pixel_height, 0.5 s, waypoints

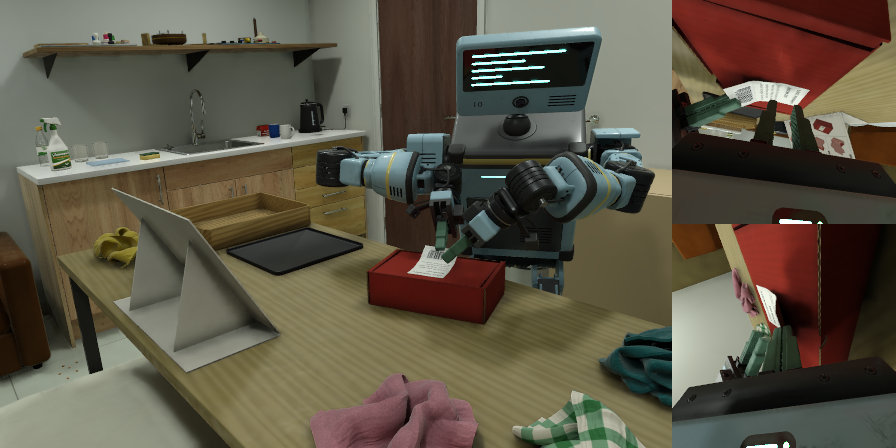R 208 372 1096, -24 52 -82, 24 85 47, 0. L 211 357 1004, -62 71 35, -50 -1 -87, 20. Base. Camera 475, -2 27 96, 100 6 0

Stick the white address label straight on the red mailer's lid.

R440246102500500500512 L434265087500500500500 B500500500
